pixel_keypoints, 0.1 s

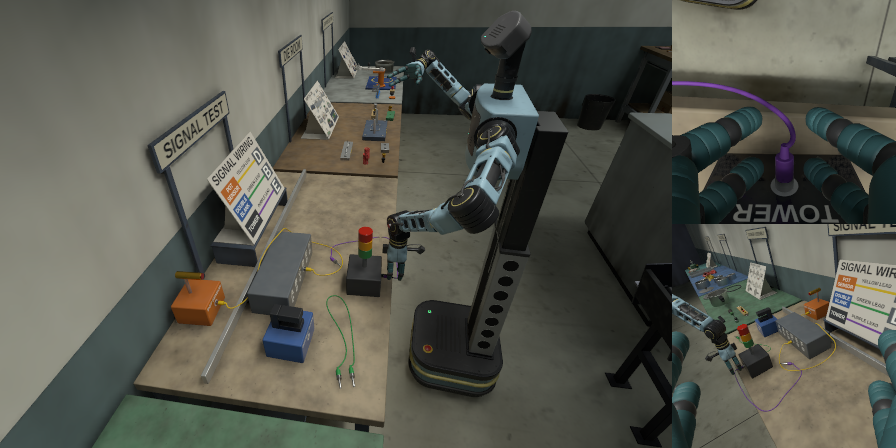R 293 -624 1577, -57 61 -54, -77 -17 62, 112, tips 19 -66 131, 19 66 131, -19 66 131, -19 -66 131. L 208 173 1300, 1 81 59, -11 59 -80, 26, tips 19 21 131, 19 -21 131, -19 -21 131, -19 21 131. Base. Camera 973, -3 -81 -59

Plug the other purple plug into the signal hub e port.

R579267500580281500553285500 L565519490561567488560550495t500500500i500501499m500500500r500500500 B500500500
